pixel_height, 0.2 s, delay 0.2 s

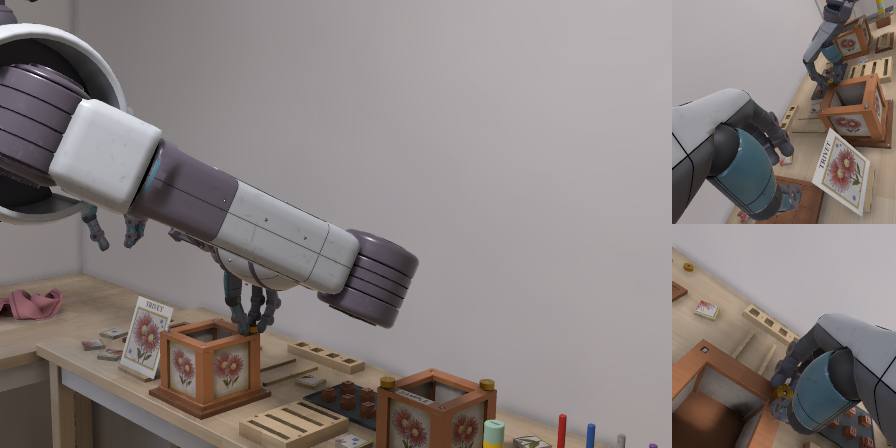R -159 502 1629, 0 100 2, 66 -2 75, 12, tips 21 43 152, 34 74 154, 8 76 154. L -462 381 1821, 17 98 -1, -98 17 7, 36, tips 22 -30 153, 34 -86 155, 9 -86 154. Base. Camera 652, 0 18 98, 100 -2 0

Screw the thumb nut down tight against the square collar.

R250321153500533498488t502522492i497487495m500490495 L116239271500500500501t500500500i500501500m500500500 B500500500
